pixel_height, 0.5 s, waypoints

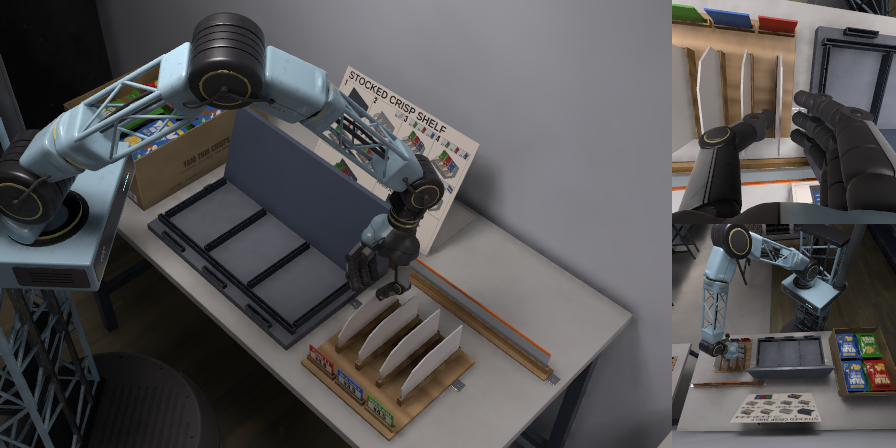R 85 1357 1139, -27 96 -10, -69 -12 71, 22, tips 0 -24 176, 30 21 178, 0 21 178, -30 21 178. Base. Camera 1472, 0 72 70, 100 0 0

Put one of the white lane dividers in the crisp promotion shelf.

R373294079499499499501t500501500i500499500m500499500r500499500 B500500500
